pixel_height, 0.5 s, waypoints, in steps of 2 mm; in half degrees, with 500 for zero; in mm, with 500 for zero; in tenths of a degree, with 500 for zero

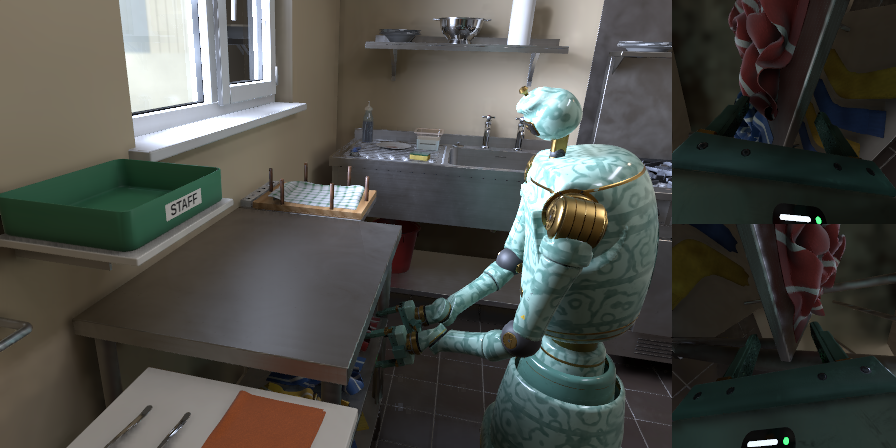R 184 872 1428, -90 38 23, -36 -93 10, 70. L 132 864 1262, -90 37 23, 36 93 -8, 92. Base. Camera 1413, 1 34 94, 100 -3 0

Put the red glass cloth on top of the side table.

R380324271500500500500 L368349274 B500500500
